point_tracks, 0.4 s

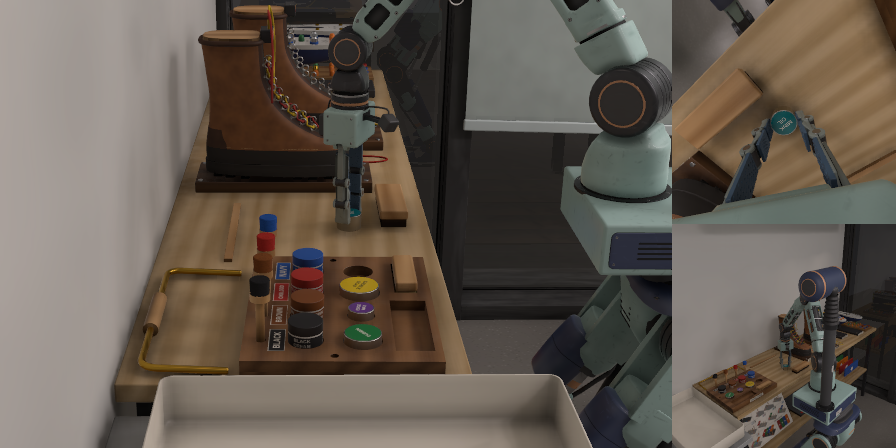R 22 -31 1850, -1 93 37, -37 34 -86, 42. Base. Camera 687, 1 -93 -37
0: (348.4, 139.7, 1.806)
1: (353.9, 199.7, 1.877)
2: (341.0, 211.1, 1.823)
base: (0.000, 0.000, 0.000)

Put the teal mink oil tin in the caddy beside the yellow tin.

0: (349.7, 116.3, 1.773)
1: (354.4, 178.9, 1.840)
2: (343.0, 188.5, 1.793)
